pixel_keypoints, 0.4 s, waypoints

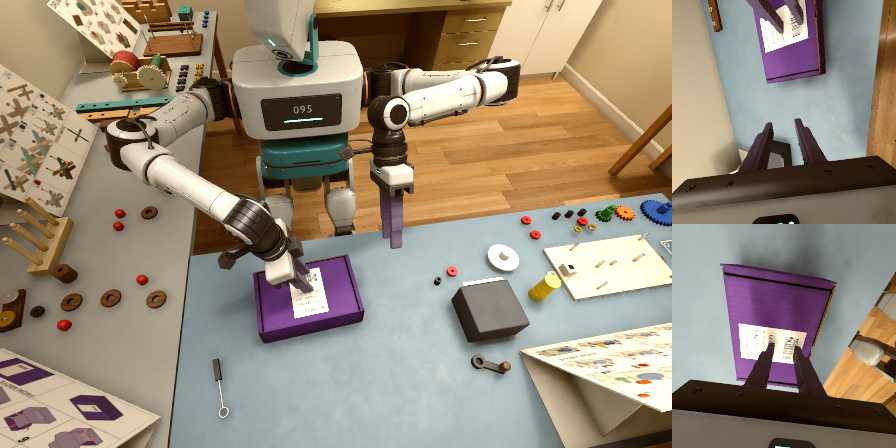R -72 129 755, 29 51 81, -22 -78 58, 35. L 122 29 711, 10 91 41, -19 -38 90, 40. Base. Camera 771, 1 -59 -81

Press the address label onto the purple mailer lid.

R421536433448589441445557443 L553441500550511500560528500 B500500500
